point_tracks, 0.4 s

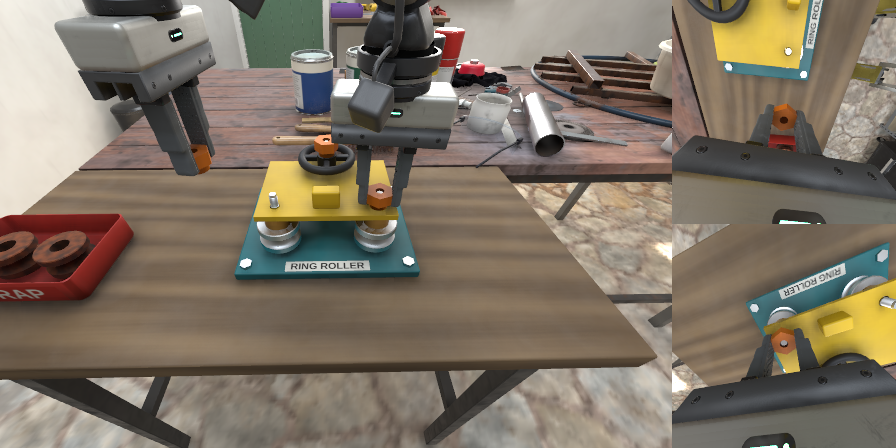R 53 -37 334, 0 73 68, -99 -8 9, 29. L -152 -74 293, 0 73 68, -11 68 -73, 29. Base. Head 0 43. Camera 1099, 0 -73 -68
0: (392.6, 87.1, 0.252)
1: (398.9, 193.8, 0.332)
2: (358.7, 190.9, 0.337)
10: (138.3, 12.1, 0.211)
11: (181.2, 165.2, 0.276)
12: (203.4, 142.6, 0.311)
base: (0.000, 0.000, 0.000)
head: (-0.001, 0.752)

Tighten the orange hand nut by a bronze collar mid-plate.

0: (392.7, 86.9, 0.252)
1: (386.8, 194.1, 0.332)
2: (370.8, 190.4, 0.337)
10: (138.2, 11.9, 0.211)
11: (188.3, 157.8, 0.286)
12: (197.4, 148.5, 0.300)
